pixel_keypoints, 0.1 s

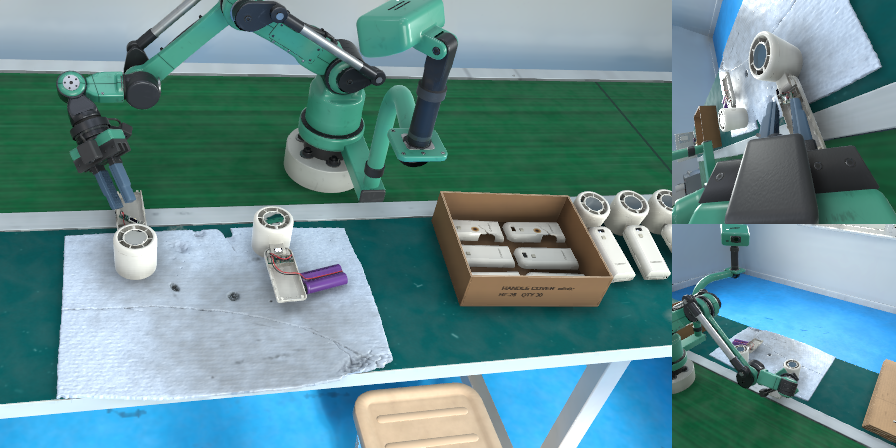R -316 -38 1150, 42 91 -3, -86 40 32, 14. Camera 833, 15 -74 -65

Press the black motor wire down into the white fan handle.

R261341479301452498276464496
